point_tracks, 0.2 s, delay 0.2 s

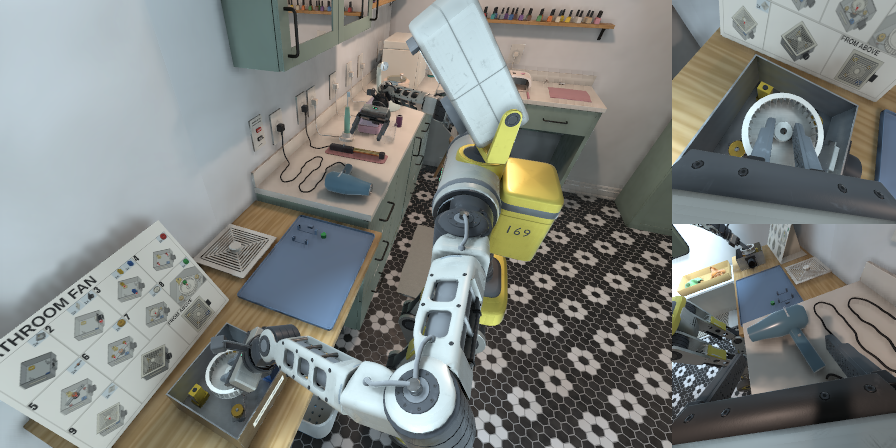R 119 -362 1255, -43 89 -16, -85 -34 41, 110. L -230 319 681, -63 51 59, 19 -64 75, 25. Base. Camera 773, 0 -76 -64
0: (376.9, 108.2, 1.274)
1: (379.2, 136.7, 1.228)
2: (350.5, 129.4, 1.281)
10: (255.8, 355.3, 0.610)
11: (234.0, 359.6, 0.698)
12: (224.9, 379.9, 0.664)
base: (0.000, 0.000, 0.000)

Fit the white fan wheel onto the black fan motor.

0: (376.9, 108.2, 1.274)
1: (379.2, 136.7, 1.228)
2: (350.6, 129.4, 1.281)
10: (256.5, 357.0, 0.616)
11: (232.4, 366.3, 0.694)
12: (228.2, 375.7, 0.678)
